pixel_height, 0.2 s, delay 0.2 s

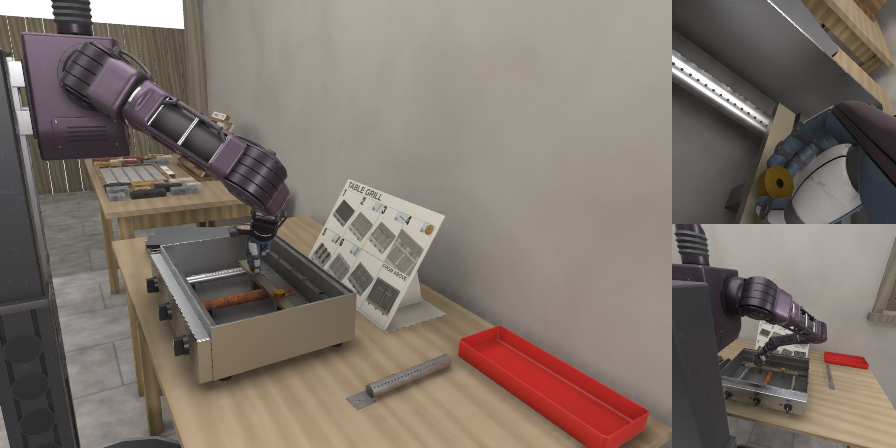R -191 469 1085, 0 100 0, -35 0 94, 20, tips 13 22 104, 20 54 105, 6 54 105, -9 34 54, -18 33 49. Base. Camera 537, 1 31 95, 100 -3 0

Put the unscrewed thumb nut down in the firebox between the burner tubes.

R254261081500500500484t501515496i499493498m500493497r500500497l501500498 B500500500
